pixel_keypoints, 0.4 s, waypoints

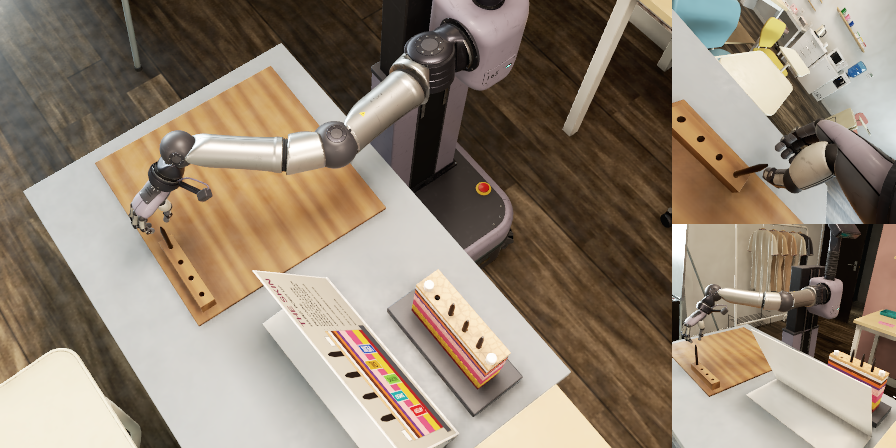R -362 -2 1594, 3 45 89, -82 52 -24, 24, tips 12 21 105, 18 58 105, 3 57 105, -11 58 102. Base. Camera 1576, -2 -45 -90

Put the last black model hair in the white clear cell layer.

R313471527336502526318519526t500500500i500500501m500501501 B500500500
